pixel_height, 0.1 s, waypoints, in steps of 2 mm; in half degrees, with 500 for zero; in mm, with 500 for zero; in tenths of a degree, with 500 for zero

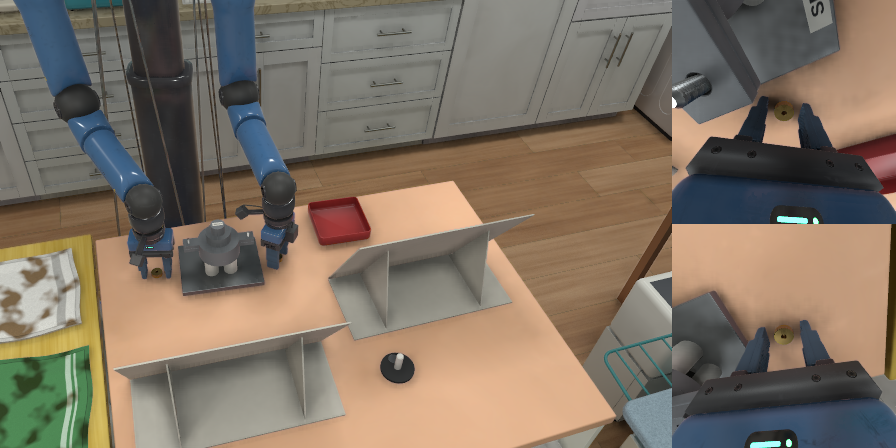R -338 1165 1014, 0 100 0, -100 0 -9, 44. L -56 1165 1083, 0 100 0, 33 0 94, 44. Base. Camera 2040, 5 69 72, 100 -8 0

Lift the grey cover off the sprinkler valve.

R155264447500501501512 L276251444500500500500 B500500500
